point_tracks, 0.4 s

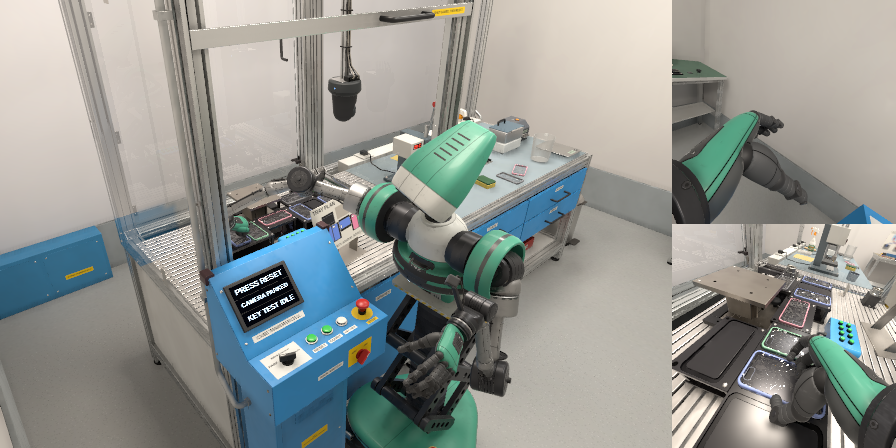R -407 43 1906, -30 60 74, 75 -34 57, 38, tips 16 11 114, 15 84 114, 7 45 63, -10 42 56, -22 42 51. L 150 303 1018, -87 46 18, 0 -36 93, 96, tips 15 12 123, 21 -106 124, 4 -106 125, -13 -107 122, -28 -104 102. Base. Camera 1093, 1 -86 -51
0: (237.9, 215.4, 1.817)
1: (227.2, 236.2, 1.890)
2: (239.9, 231.1, 1.923)
3: (0.016, 0.011, 0.114)
4: (0.015, 0.084, 0.114)
5: (0.007, 0.045, 0.063)
6: (-0.010, 0.042, 0.056)
7: (-0.022, 0.042, 0.051)
10: (456.4, 341.3, 0.996)
11: (401.6, 348.2, 1.072)
12: (409.0, 382.9, 0.964)
13: (0.015, 0.012, 0.123)
14: (0.021, -0.106, 0.124)
15: (0.004, -0.106, 0.125)
16: (-0.013, -0.107, 0.122)
17: (-0.028, -0.104, 0.102)
base: (0.000, 0.000, 0.000)

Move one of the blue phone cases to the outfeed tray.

0: (238.1, 217.4, 1.820)
1: (229.0, 237.5, 1.897)
2: (238.4, 233.7, 1.922)
3: (0.015, 0.026, 0.110)
4: (0.017, 0.067, 0.111)
5: (0.007, 0.045, 0.064)
6: (-0.010, 0.043, 0.056)
7: (-0.022, 0.042, 0.052)
10: (456.6, 341.1, 0.996)
11: (401.8, 348.0, 1.072)
12: (409.2, 382.7, 0.964)
